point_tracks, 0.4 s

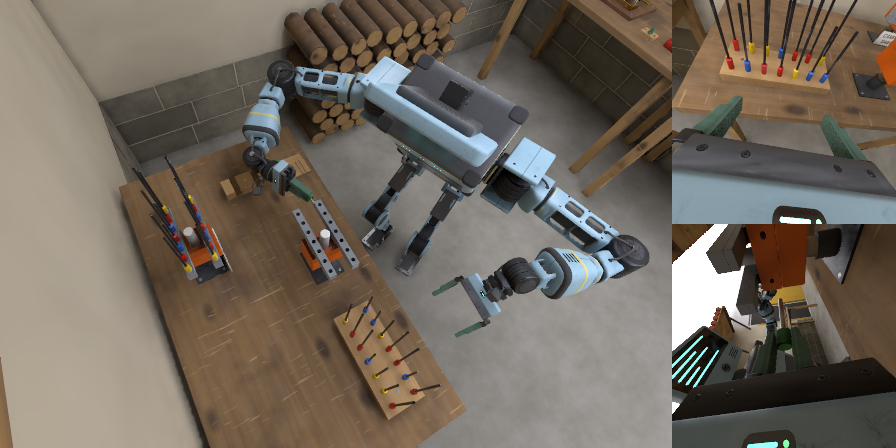R -91 -91 1159, 81 56 -17, -16 50 85, 21. L 305 242 1009, -79 53 31, -39 -82 41, 110. Base. Camera 1876, 7 -46 -88
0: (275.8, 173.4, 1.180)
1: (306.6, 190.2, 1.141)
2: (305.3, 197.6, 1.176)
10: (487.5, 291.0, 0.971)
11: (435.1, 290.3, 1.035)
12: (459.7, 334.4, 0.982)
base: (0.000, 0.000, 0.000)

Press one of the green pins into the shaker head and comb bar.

0: (279.2, 183.2, 1.165)
1: (310.0, 201.5, 1.131)
2: (309.9, 204.8, 1.148)
10: (487.5, 290.9, 0.971)
11: (435.1, 290.2, 1.035)
12: (459.7, 334.3, 0.982)
